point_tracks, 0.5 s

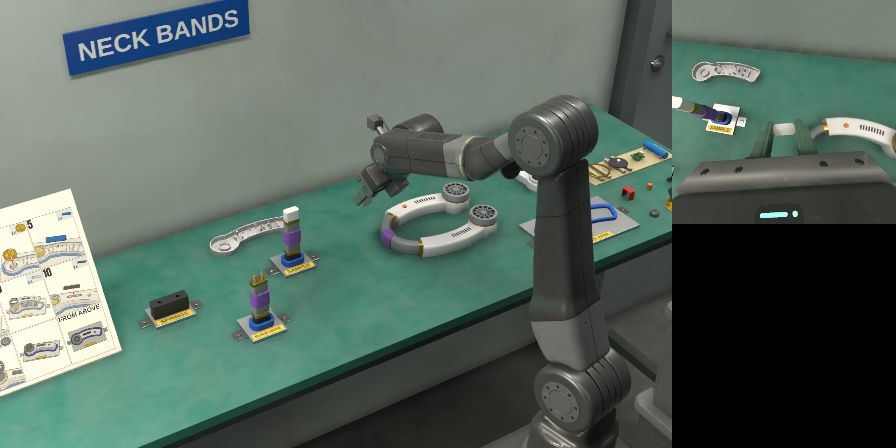R 59 -58 1938, -40 43 81, 72 -39 57, 29. Base. Camera 1974, 0 -82 -57
0: (391.7, 164.9, 1.841)
1: (355.9, 198.7, 1.924)
2: (373.2, 189.3, 1.952)
base: (0.000, 0.000, 0.000)

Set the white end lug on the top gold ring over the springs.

0: (349.8, 186.2, 1.742)
1: (317.9, 218.4, 1.832)
2: (334.1, 211.1, 1.852)
